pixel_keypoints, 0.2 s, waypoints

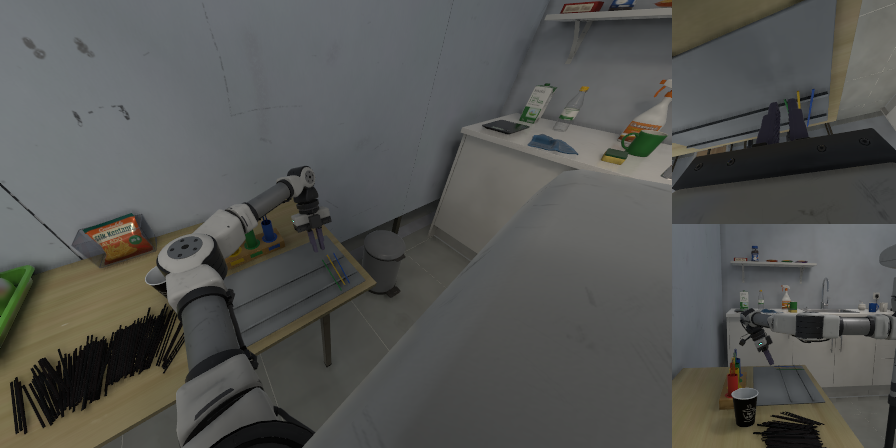R -56 74 724, 21 93 29, 89 -30 35, 13. Base. Camera 573, 0 -77 -64

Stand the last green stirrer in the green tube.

R475489505 B500500500
